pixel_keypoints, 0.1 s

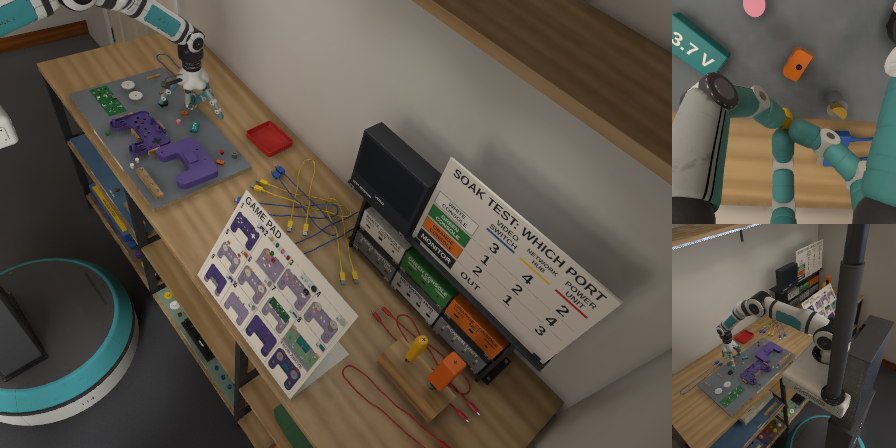R -484 -410 1668, -17 61 78, 17 -76 63, 8, tips 0 -12 133, 103 -34 137, 7 9 133, -7 9 133, -103 -34 137. Base. Camera 1983, 17 -61 -78

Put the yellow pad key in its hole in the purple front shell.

R345270482346318485348314481t500502499i500501500m499499499r502498499l500501500 B500500500
